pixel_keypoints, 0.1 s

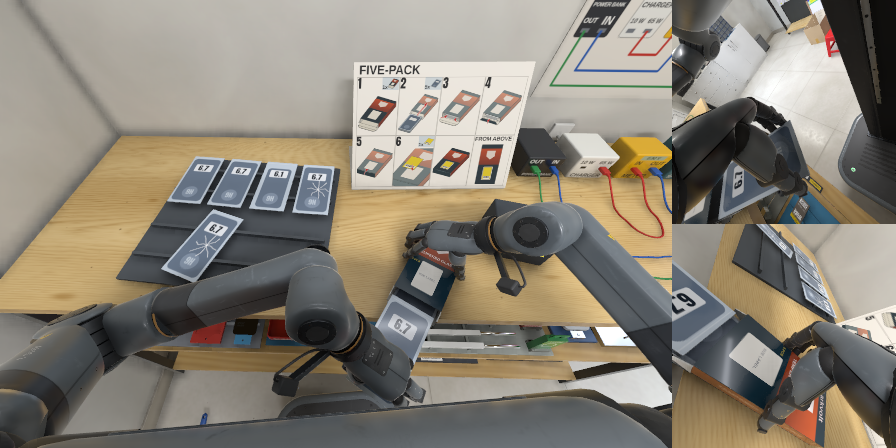R 207 81 577, 4 55 83, -84 -43 33, 96, tips 17 -14 122, 29 102 125, 6 100 125, -17 99 121. L 65 261 448, 2 56 83, -88 -38 28, 84, tips 17 3 124, 28 -97 125, 6 -99 124, -13 -42 57. Base. Head -4 53. Camera 534, 0 -61 -80

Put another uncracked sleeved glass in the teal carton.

R613511505619573508573539501t501514504i501495501m499499500r497499500 L560685552525683535573724546t500487502i500506501m500508500r500501501 B500500500
